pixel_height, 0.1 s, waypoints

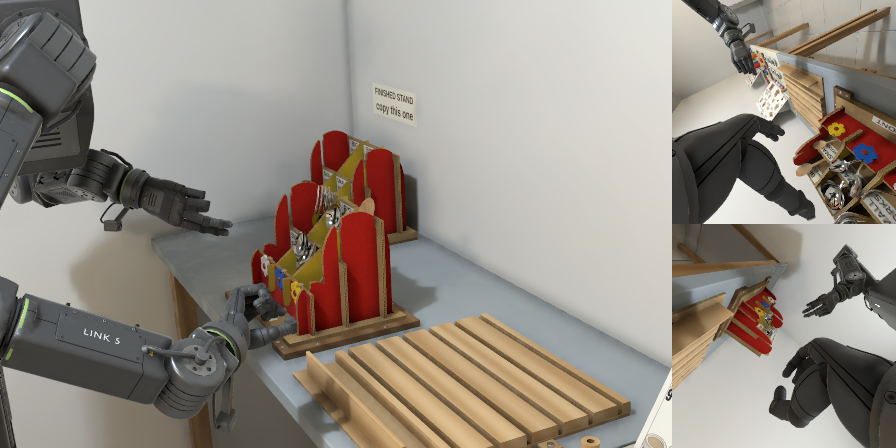R -85 463 1069, 88 1 47, -47 -12 88, 6, tips 14 26 90, 15 53 92, 5 36 62, -9 34 55, -18 33 50. L -223 426 1385, 83 34 44, -44 -7 90, 81, tips 12 11 103, 20 -89 104, 5 -90 105, -8 -34 55, -18 -33 50. Base. Camera 612, -2 31 95, 100 6 0

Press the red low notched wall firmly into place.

R291313148500500500501t500500500i500499500m500500500r500500499l500500500 L212217186500500500500t500494501i500504501m500503500r500500500l500500500 B500500500
